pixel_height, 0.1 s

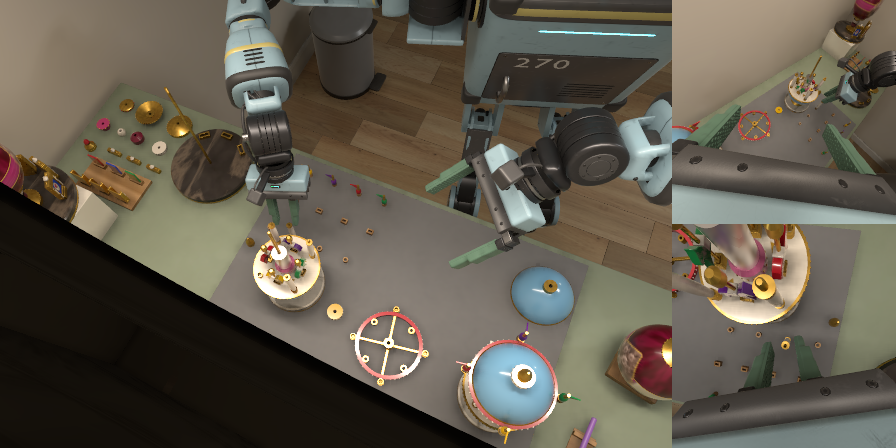R -189 934 440, -2 94 -34, -100 1 8, 28. L 94 684 305, -75 64 -16, -20 1 98, 110. Base. Camera 1051, -9 91 41, 100 9 0

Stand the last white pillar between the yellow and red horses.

R285219111500500500500 L447222367 B500500500
